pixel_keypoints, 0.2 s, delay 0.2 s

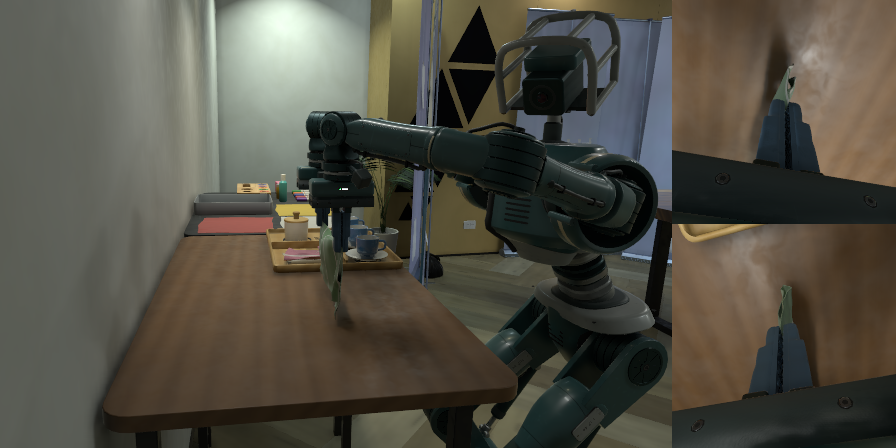R -31 -8 1156, -2 98 21, 98 -2 18, 2. L 9 38 944, -1 98 21, -98 3 -17, 2. Base. Camera 1185, 2 -98 -21

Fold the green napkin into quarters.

R490422504486501505492501504 L509444504503540505511539504 B500500500
